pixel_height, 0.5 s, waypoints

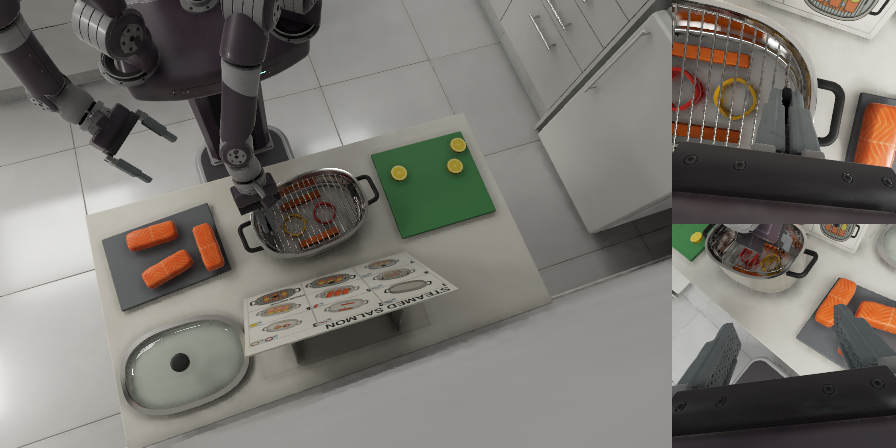R -325 907 445, 74 60 -30, -41 5 -91, 94. L -95 1026 339, 23 87 -44, -91 3 -42, 7. Base. Camera 1128, 6 95 32, 100 -6 0

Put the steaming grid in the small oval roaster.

R157156221500500500500 L268228061500500499493 B500500500
